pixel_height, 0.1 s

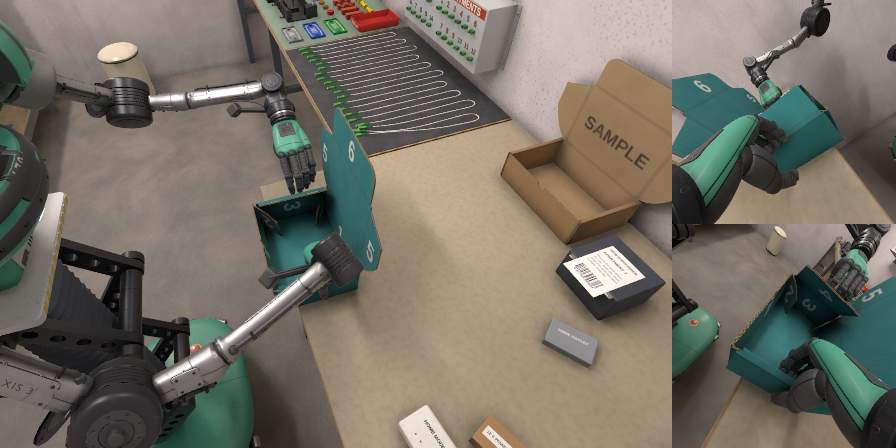R -55 665 408, 2 100 -7, -28 7 96, 22, tips 13 24 126, 21 60 125, 4 61 125, -13 59 122, -28 59 109. L -123 620 651, 11 92 -36, -26 38 89, 43, tips 15 -20 125, 21 -79 126, 4 -78 127, -12 -74 121, -28 -77 109. Base. Camera 693, -3 76 65, 100 4 0

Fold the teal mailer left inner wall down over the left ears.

R319285026501499500485t500515497i500501500m500501500r500497499l500500500 L291184070481500495510t500503499i501491499m500491500r500498500l500498500 B500500500
